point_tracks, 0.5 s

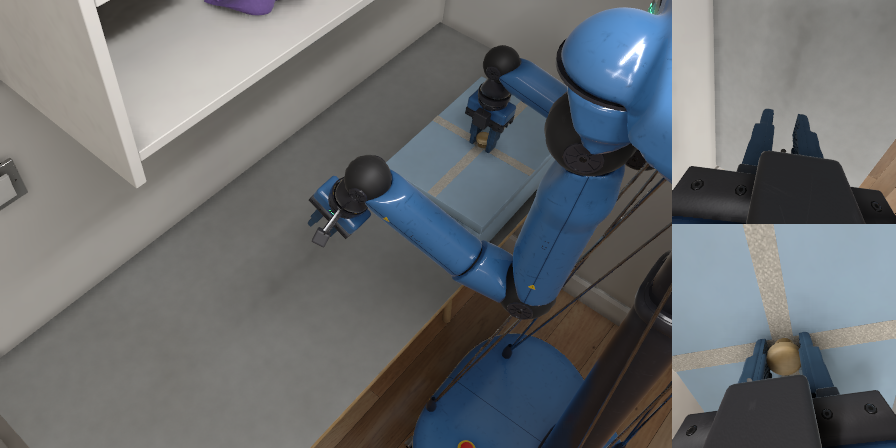R 335 -189 1652, -1 61 79, -76 -52 39, 33. L -26 3 1341, -34 33 88, 69 72 -1, 24. Base. Camera 1333, 1 -61 -79
0: (491.6, 101.0, 1.557)
1: (491.8, 145.7, 1.642)
2: (472.4, 134.8, 1.663)
10: (343.9, 201.2, 1.236)
11: (329.3, 233.0, 1.341)
12: (313.0, 215.9, 1.342)
base: (0.000, 0.000, 0.000)

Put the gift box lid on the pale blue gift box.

0: (490.6, 105.0, 1.564)
1: (489.0, 148.3, 1.650)
2: (473.3, 139.5, 1.667)
10: (344.0, 201.2, 1.236)
11: (329.3, 233.0, 1.341)
12: (313.1, 215.9, 1.341)
